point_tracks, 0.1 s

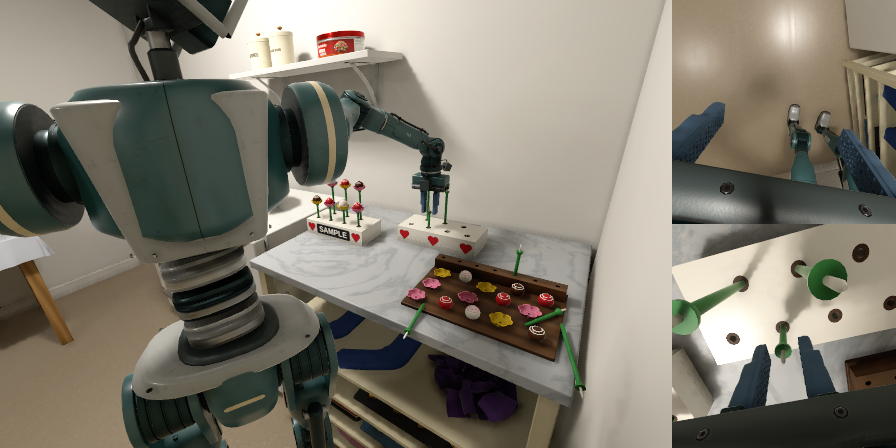R 318 -49 1057, 8 93 37, 76 19 -63, 28. L -679 -28 832, 8 92 38, 92 -21 33, 110. Base. Camera 508, -8 -92 -38
0: (429.7, 174.0, 1.012)
1: (421.8, 207.6, 1.072)
2: (435.3, 209.8, 1.042)
10: (63.3, 168.4, 0.786)
11: (109.7, 207.9, 0.853)
12: (52.0, 217.6, 0.811)
base: (0.000, 0.000, 0.000)

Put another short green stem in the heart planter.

0: (430.3, 166.9, 1.001)
1: (422.1, 201.1, 1.061)
2: (435.6, 203.3, 1.030)
10: (63.2, 168.4, 0.786)
11: (109.6, 208.0, 0.853)
12: (51.9, 217.7, 0.810)
